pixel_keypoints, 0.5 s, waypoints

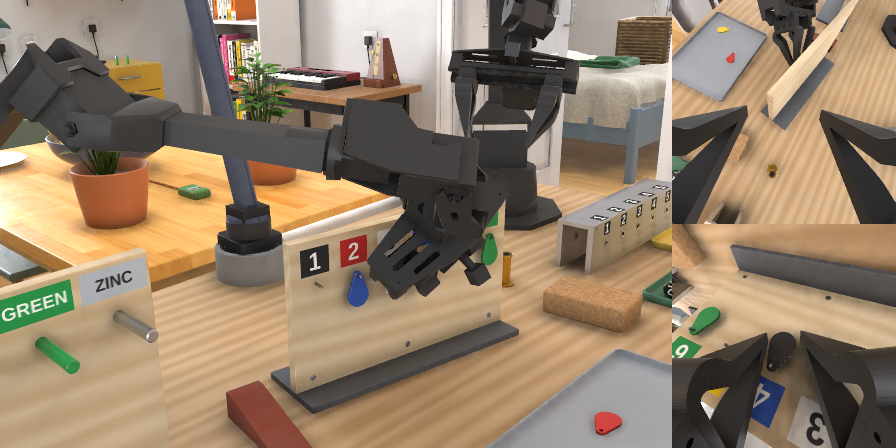R 98 51 783, 0 46 89, -74 60 -31, 30. L 188 -100 869, -27 91 -31, -92 -16 35, 66. Camera 402, -3 -95 -32

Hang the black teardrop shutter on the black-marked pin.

R605490502607548502574592502 L679241500623364500697377500
